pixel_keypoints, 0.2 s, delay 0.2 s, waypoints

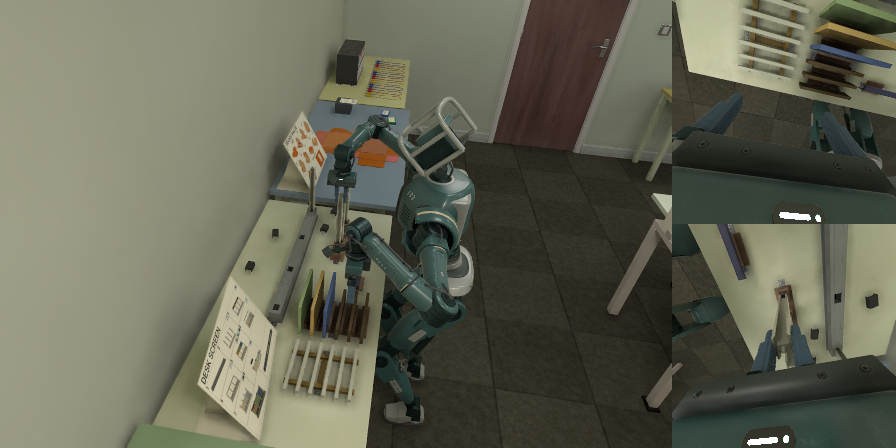R 19 -100 1921, -5 81 58, -99 -13 10, 21. L 52 187 1443, -5 81 58, 16 -57 81, 110. Base. Camera 1342, 5 -81 -58

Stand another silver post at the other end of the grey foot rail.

R481420456484462458478460457 L519545500 B500500500
